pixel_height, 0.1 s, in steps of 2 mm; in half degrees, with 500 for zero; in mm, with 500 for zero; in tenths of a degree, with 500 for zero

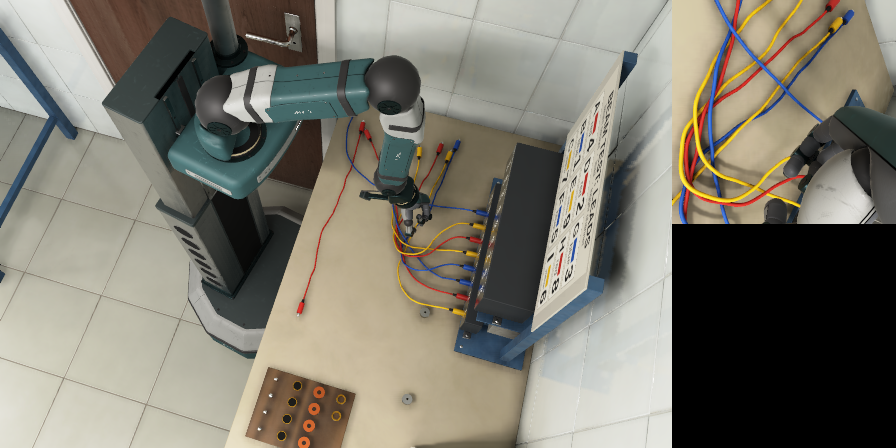R 201 1503 596, 15 78 -61, 58 42 69, 13, tips 17 27 106, 17 67 107, 6 43 74. Base. Camera 2420, 0 93 38, 100 1 0

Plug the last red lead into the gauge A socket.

R394243458503523490501t500500500i500500501m500500500 B500500500
